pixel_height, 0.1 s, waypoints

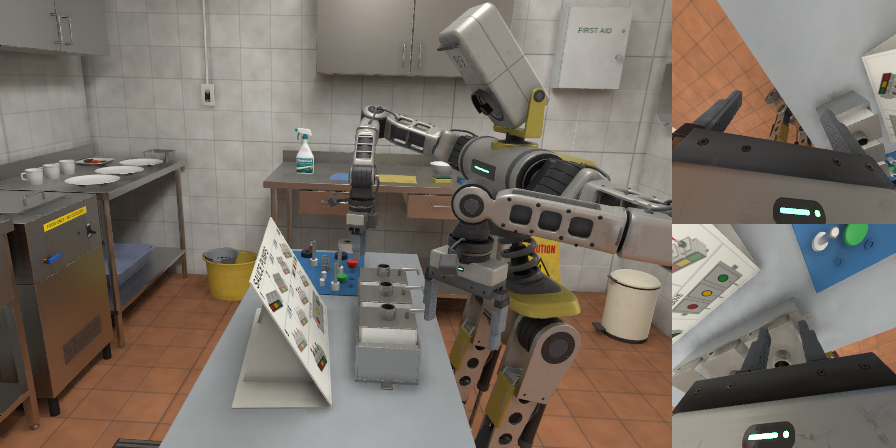R 73 442 1215, 0 100 -1, 31 1 95, 40. L 211 375 696, -1 100 0, -67 0 74, 110. Base. Camera 607, 1 29 96, 100 -2 0

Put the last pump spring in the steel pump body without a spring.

R349248156501499500500 L459324233500501499500 B501500500
